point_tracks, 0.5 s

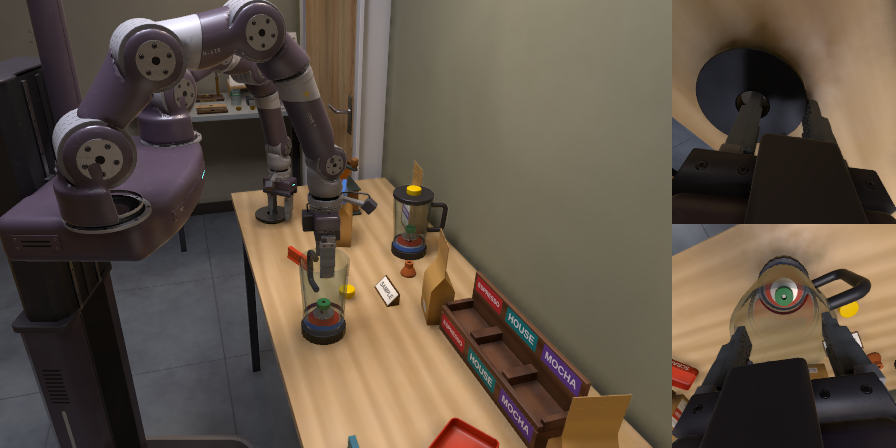R -23 77 1082, -2 89 46, -13 -45 88, 78. L -174 -33 1642, -1 89 46, 91 20 -36, 45. Base. Camera 746, 1 -89 -46
0: (324.3, 207.8, 1.027)
1: (326.5, 272.6, 1.039)
2: (321.4, 248.2, 1.126)
10: (278.6, 177.3, 1.587)
11: (289.1, 214.6, 1.630)
12: (271.1, 210.7, 1.654)
base: (0.000, 0.000, 0.000)

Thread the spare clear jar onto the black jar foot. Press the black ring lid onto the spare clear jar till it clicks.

0: (323.9, 212.4, 1.032)
1: (314.6, 278.2, 1.038)
2: (331.5, 250.9, 1.136)
10: (278.6, 177.4, 1.587)
11: (287.7, 214.4, 1.632)
12: (272.3, 211.0, 1.652)
